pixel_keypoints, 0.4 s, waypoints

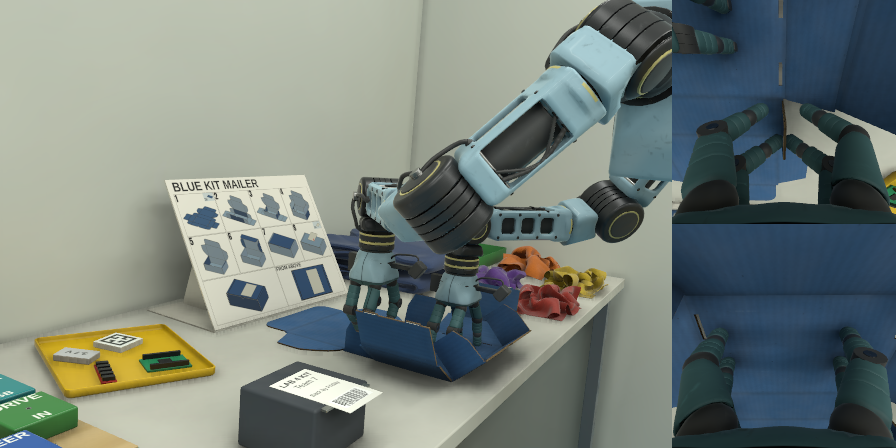R 209 217 1204, -7 99 15, -55 9 -83, 112, tips 18 -66 131, 19 66 131, -19 66 131, -19 -66 131. L 59 174 1142, -6 99 15, -55 9 -83, 32, tips 19 24 131, 19 -24 131, -19 -7 126, -19 7 127. Base. Camera 392, 6 -99 -15

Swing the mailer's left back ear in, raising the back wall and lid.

R622589502629674498602699505t500505502i500493502m500495502r500509503 L544543497531653495547642498t500500500i500500500m500512494r500488494 B500500500
